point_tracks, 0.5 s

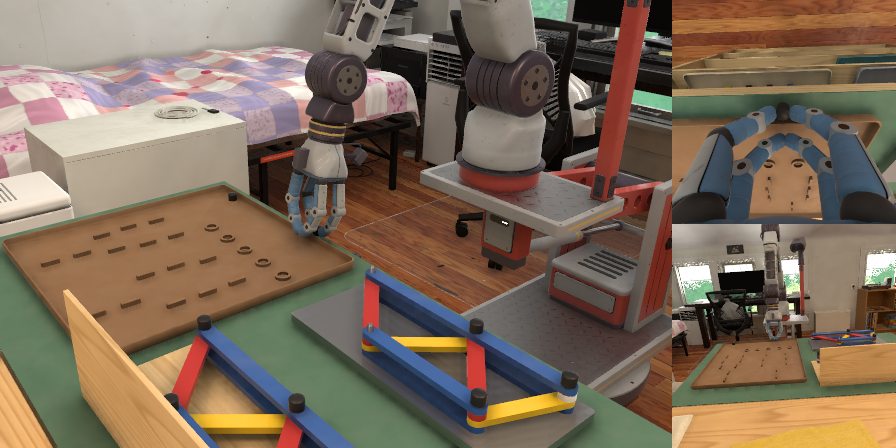R -43 4 1135, -17 94 29, 62 34 -71, 12, tips 18 -15 146, 18 13 146, -18 7 146, -18 -5 146. Base. Camera 508, 1 -91 -42
0: (321.0, 156.2, 1.100)
1: (303.6, 222.2, 1.147)
2: (314.9, 228.7, 1.124)
3: (0.018, -0.015, 0.146)
4: (0.018, 0.013, 0.146)
5: (-0.018, 0.007, 0.146)
6: (-0.018, -0.005, 0.146)
base: (0.000, 0.000, 0.000)

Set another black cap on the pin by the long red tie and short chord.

0: (325.9, 123.1, 1.035)
1: (309.4, 195.7, 1.077)
2: (316.9, 199.6, 1.063)
3: (0.018, -0.007, 0.143)
4: (0.018, 0.001, 0.142)
5: (-0.018, -0.004, 0.141)
6: (-0.018, 0.007, 0.141)
